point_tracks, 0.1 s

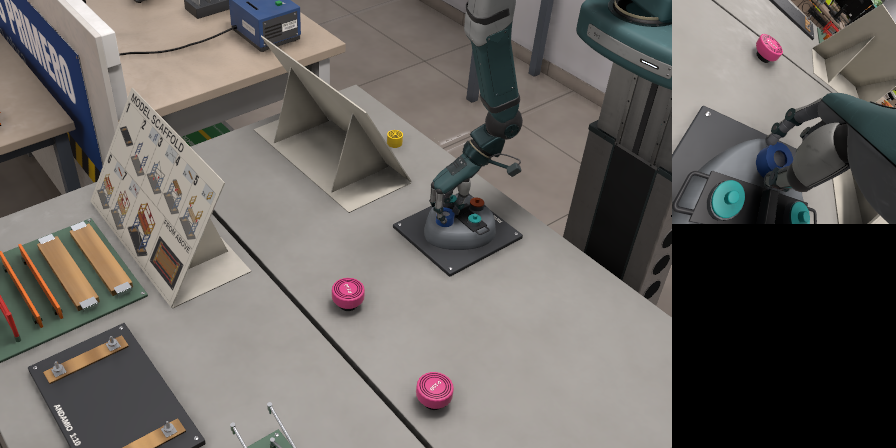R 245 -25 1835, 0 76 65, -95 20 -22, 13, tips 10 25 126, 31 62 125, 6 45 70. Base. Camera 1269, 0 -75 -66
0: (451.5, 168.0, 1.756)
1: (453.6, 210.2, 1.838)
2: (439.6, 213.1, 1.831)
3: (0.010, 0.025, 0.126)
4: (0.031, 0.062, 0.125)
5: (0.006, 0.045, 0.070)
base: (0.000, 0.000, 0.000)

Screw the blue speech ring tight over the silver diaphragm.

0: (450.6, 167.8, 1.757)
1: (449.8, 210.5, 1.838)
2: (441.4, 212.3, 1.834)
3: (0.017, 0.038, 0.121)
4: (0.022, 0.051, 0.120)
5: (0.006, 0.045, 0.069)
